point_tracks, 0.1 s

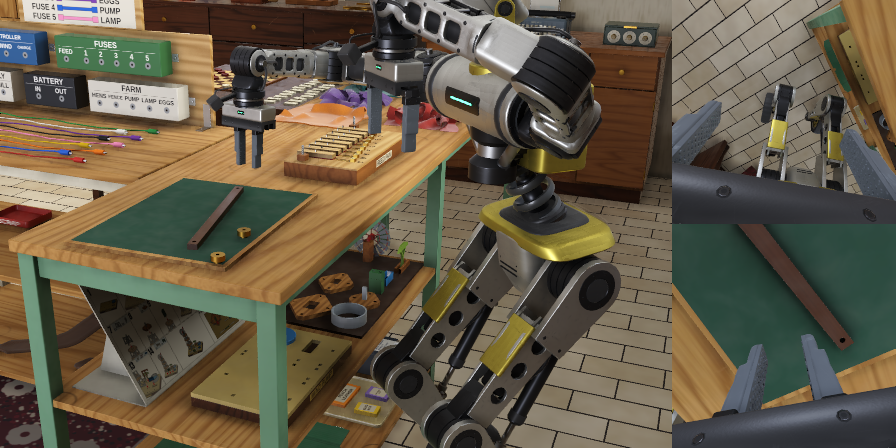R -186 -135 1795, -3 95 31, -81 -21 55, 33. L 86 -140 1317, -1 94 35, -38 -33 86, 110. Base. Camera 1371, 1 -94 -35
0: (247.6, 103.7, 1.757)
1: (257.1, 161.7, 1.780)
2: (238.4, 157.6, 1.809)
10: (392.5, 56.4, 1.275)
11: (372.6, 124.3, 1.373)
12: (409.2, 143.8, 1.261)
base: (0.000, 0.000, 0.000)

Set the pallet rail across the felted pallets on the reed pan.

0: (228.8, 116.0, 1.712)
1: (241.9, 174.2, 1.744)
2: (219.1, 171.5, 1.761)
10: (392.5, 56.5, 1.275)
11: (372.6, 124.4, 1.373)
12: (409.2, 143.9, 1.261)
